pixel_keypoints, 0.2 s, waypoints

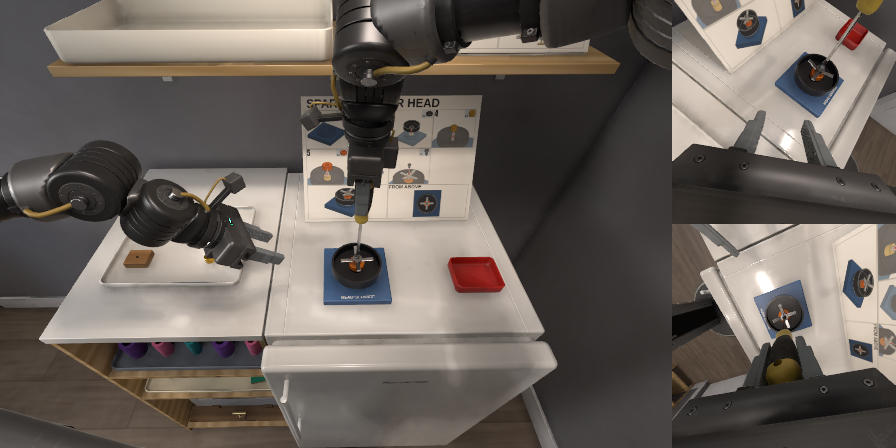R 44 -41 528, 0 69 72, 10 -72 69, 33. L -124 44 595, 59 28 76, 48 63 -61, 50. Base. Head 12 46. Camera 587, 0 -69 -72

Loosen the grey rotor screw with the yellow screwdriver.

R530368502521467526527457478 L379508501 B500500500 E499500
